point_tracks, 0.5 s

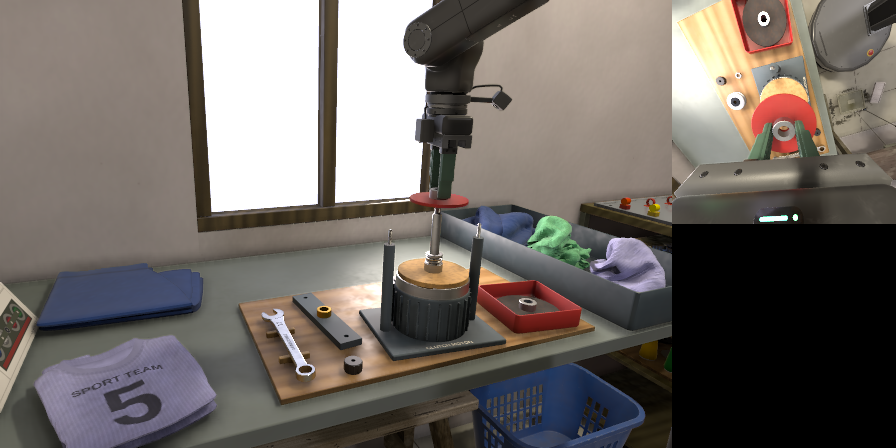R 174 -59 768, -2 96 28, 13 28 -95, 31. Base. Camera 423, 2 -96 -28
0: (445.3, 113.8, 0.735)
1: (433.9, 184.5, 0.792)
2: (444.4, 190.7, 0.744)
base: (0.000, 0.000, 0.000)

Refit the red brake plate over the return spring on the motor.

0: (443.0, 137.1, 0.744)
1: (434.7, 207.3, 0.788)
2: (438.9, 210.3, 0.768)
